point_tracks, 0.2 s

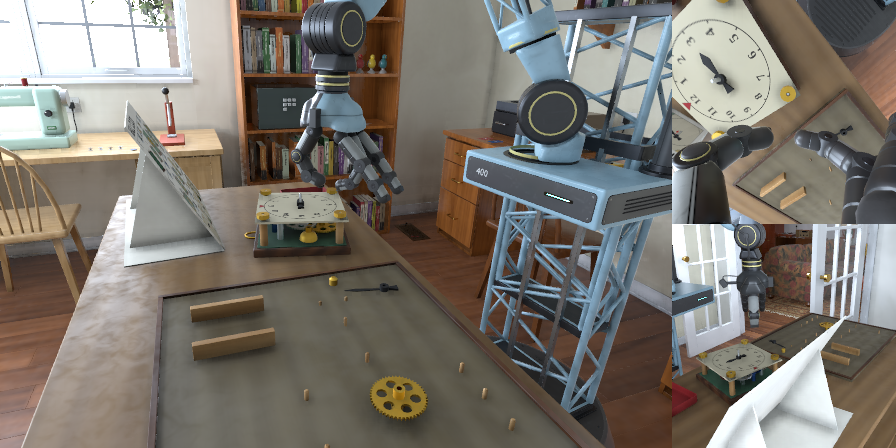R -11 -72 825, -3 93 38, 87 21 -45, 24, tips 0 -24 158, 30 125 157, 0 23 160, -30 124 157. Base. Camera 396, 2 -93 -38
0: (330.7, 122.3, 0.780)
1: (319.4, 183.6, 0.834)
2: (339.0, 187.5, 0.815)
3: (0.000, -0.024, 0.158)
4: (0.030, 0.125, 0.157)
5: (0.000, 0.023, 0.160)
6: (-0.030, 0.124, 0.157)
base: (0.000, 0.000, 0.000)

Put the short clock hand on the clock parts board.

0: (314.1, 118.5, 0.823)
1: (303.6, 177.8, 0.873)
2: (324.4, 179.5, 0.865)
3: (0.000, -0.025, 0.158)
4: (0.030, 0.124, 0.157)
5: (0.000, 0.022, 0.160)
